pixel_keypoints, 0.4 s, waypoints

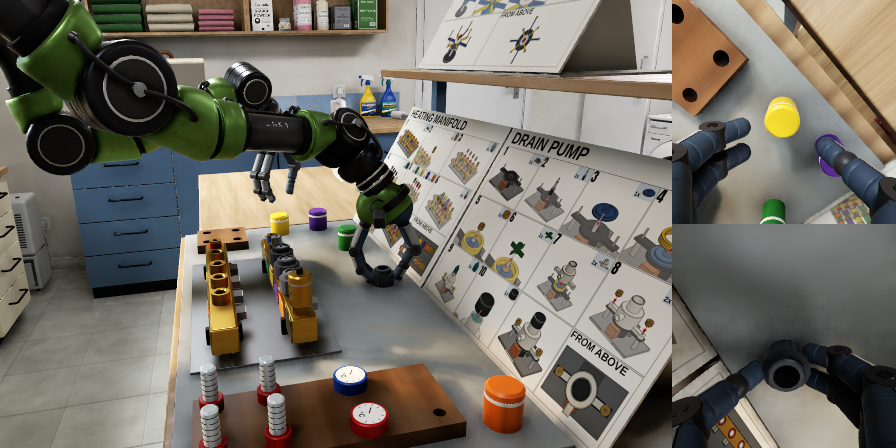R 81 80 897, 2 95 30, -100 -1 9, 29, tips 0 -23 145, 12 23 146, -12 23 146. L -123 -71 1147, 2 95 30, 58 -26 77, 54, tips 0 36 145, 12 -35 146, -12 -35 146. Base. Camera 377, -2 -95 -30

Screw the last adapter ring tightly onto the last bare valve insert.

R547460497556564498536564496t500510497i500491497m500491497 L439366500454443502430455498t500500500i500500500m500500500 B500500500
